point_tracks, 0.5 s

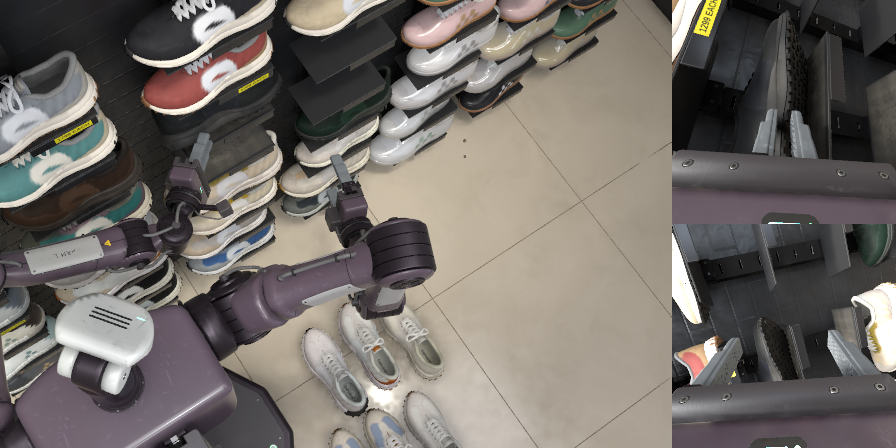R -2 -90 1761, -31 -78 54, -7 59 81, 95. L -259 -160 1767, 22 -86 46, 10 49 87, 14. Camera 2689, 6 -32 -95
0: (353.3, 225.1, 1.696)
1: (335.9, 158.2, 1.715)
2: (331.8, 195.2, 1.808)
10: (185.8, 193.1, 1.712)
11: (205.5, 146.4, 1.782)
12: (201.7, 136.7, 1.753)

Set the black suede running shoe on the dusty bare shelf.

0: (353.4, 225.0, 1.696)
1: (336.1, 158.2, 1.715)
2: (331.9, 195.1, 1.808)
10: (185.6, 193.2, 1.712)
11: (208.9, 155.3, 1.809)
12: (197.9, 127.4, 1.725)
